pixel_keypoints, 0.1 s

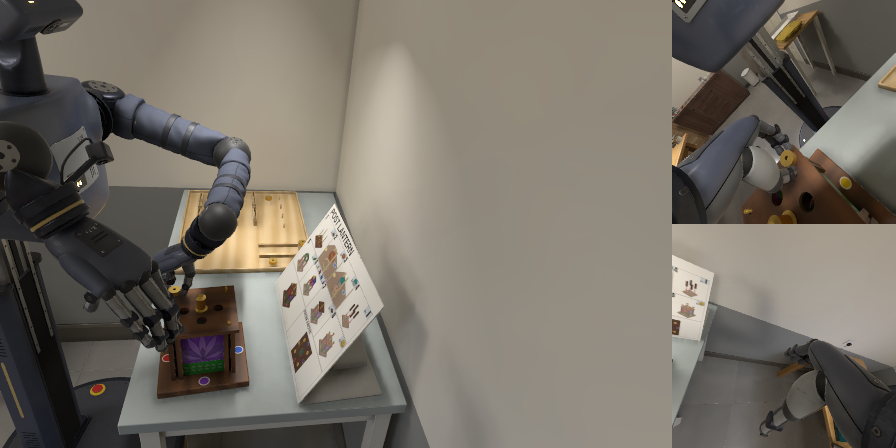R -254 115 548, -11 86 50, 96 23 -18, 96, tips 15 -12 123, 21 106 124, 4 106 125, -13 107 122, -28 104 102. L -355 143 967, -11 86 50, 99 13 1, 22, tips 16 -28 124, 24 -64 125, 7 -65 125, -10 -40 57, -22 -40 52. Base. Camera 817, 11 -86 -50

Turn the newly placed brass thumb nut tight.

R284513502258617502339653502t500500500 L335527500350593510326597491t499502500i500498500m500497500r500500500l500500500 B500500500
